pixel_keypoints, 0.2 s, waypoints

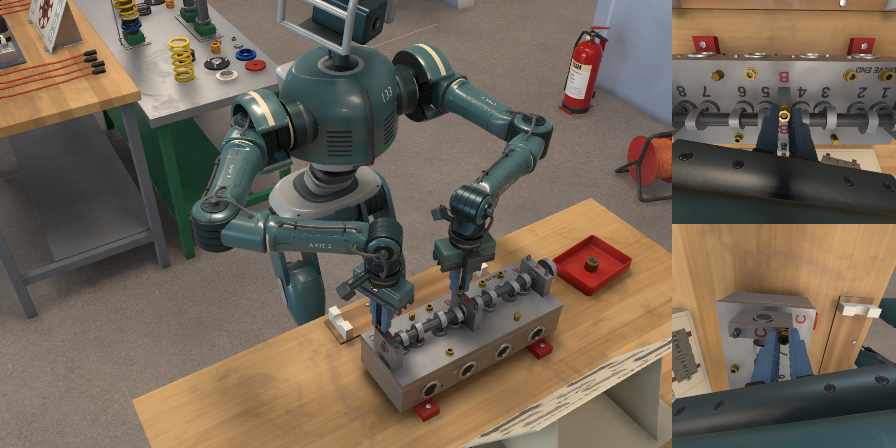R 87 187 1303, 2 77 64, -74 -42 52, 12. L 250 125 1374, 2 77 64, 95 -21 22, 12. Base. Camera 1162, -2 -77 -64

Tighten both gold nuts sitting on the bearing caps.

R546577500549656495540633505 L628524500632592496611589505 B500500500
